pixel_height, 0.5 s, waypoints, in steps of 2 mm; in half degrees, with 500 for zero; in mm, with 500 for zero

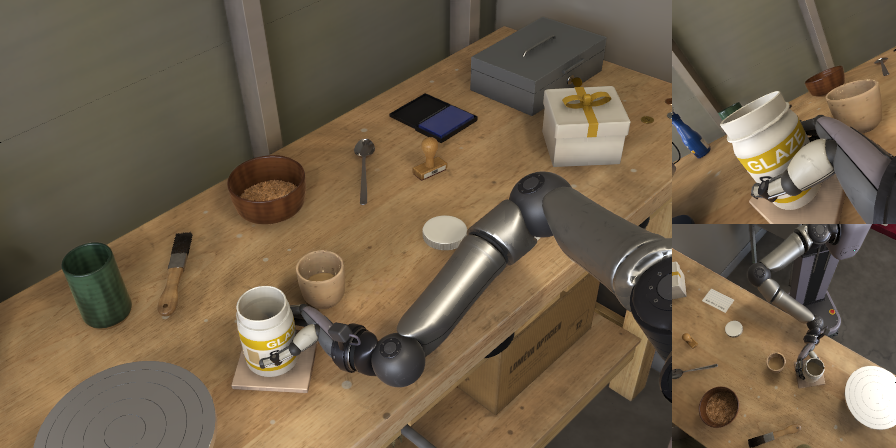R -170 793 708, -97 23 -12, -13 -1 99, 69, tips 13 -2 104, 17 80 106, 2 79 106, -11 79 102. Camera 1724, -6 64 77, 100 9 0

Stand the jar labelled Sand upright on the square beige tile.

R264338465500500500510t500494499i500504500m500506500r500506500
